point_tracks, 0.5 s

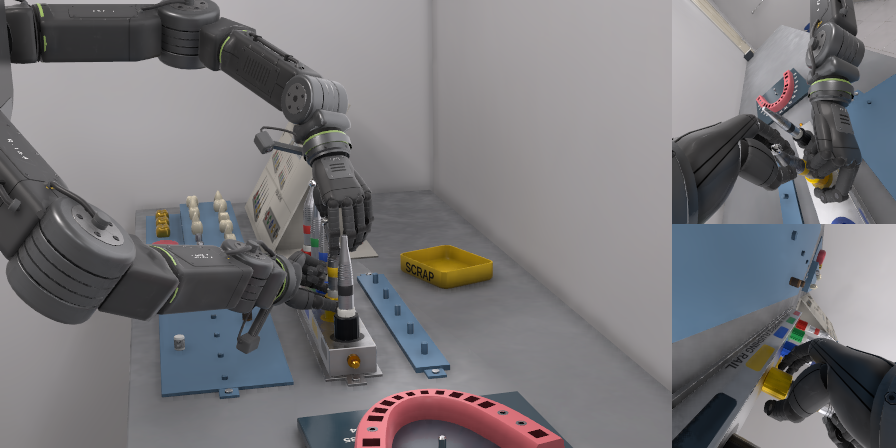R 1 103 1451, 88 30 38, -32 -23 92, 39, tips 13 14 104, 20 67 105, 5 65 106, -9 36 49, -18 34 45. L -1 30 1431, 4 96 27, -34 -24 91, 8, tips 10 -27 104, 19 -49 106, 3 -46 106, -11 -41 103, -24 -42 92. Base. Camera 514, -3 -97 -25
0: (254.2, 275.7, 1.405)
1: (343.4, 307.7, 1.423)
2: (329.0, 294.6, 1.478)
3: (0.013, 0.014, 0.104)
4: (0.020, 0.067, 0.105)
5: (0.005, 0.065, 0.106)
6: (-0.009, 0.036, 0.049)
7: (-0.018, 0.034, 0.045)
10: (330.7, 155.8, 1.399)
11: (330.7, 243.1, 1.443)
12: (337.9, 248.5, 1.418)
13: (0.010, -0.027, 0.104)
14: (0.019, -0.049, 0.106)
15: (0.003, -0.046, 0.106)
16: (-0.011, -0.041, 0.103)
17: (-0.024, -0.042, 0.092)
base: (0.000, 0.000, 0.000)

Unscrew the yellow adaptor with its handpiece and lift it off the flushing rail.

0: (252.1, 270.0, 1.430)
1: (338.2, 309.2, 1.420)
2: (335.2, 294.7, 1.478)
3: (0.012, 0.012, 0.105)
4: (0.020, 0.066, 0.105)
6: (-0.008, 0.033, 0.055)
7: (-0.017, 0.033, 0.049)
10: (329.7, 155.4, 1.400)
11: (325.0, 245.2, 1.433)
12: (339.6, 246.1, 1.427)
13: (0.016, -0.046, 0.097)
14: (0.017, -0.035, 0.100)
15: (0.004, -0.039, 0.103)
16: (-0.011, -0.042, 0.103)
17: (-0.023, -0.042, 0.092)
